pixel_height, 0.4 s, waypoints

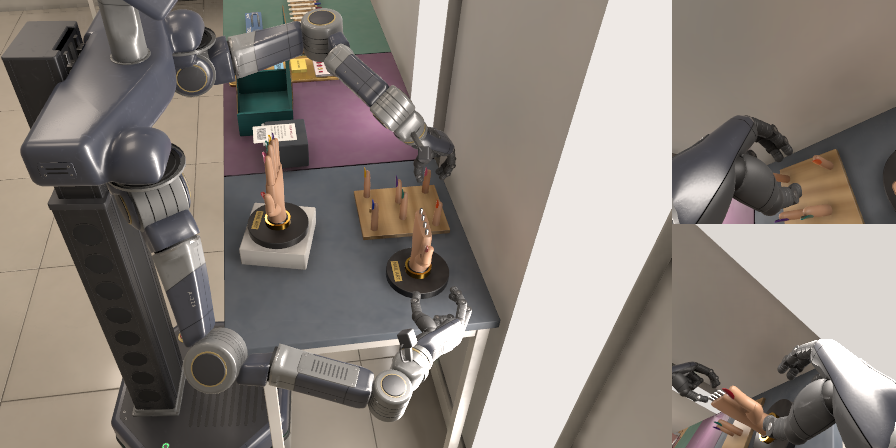R 189 926 774, -6 6 100, 100 0 6, 55, tips 15 12 124, 24 82 126, 6 82 125, -10 41 66, -21 39 60. L 209 876 1084, -5 99 12, -94 0 -35, 35, tips 15 -21 124, 24 -72 125, 6 -72 125, -10 -40 66, -21 -39 60. Base. Camera 1046, 0 69 73, 100 0 0

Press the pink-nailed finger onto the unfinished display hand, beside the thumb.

R435295120500500500501t500500500i501500500m500500500r500500499l500500499 L428155128488480494501t500500501i500500500m500500500r500500499l500500500 B500500500
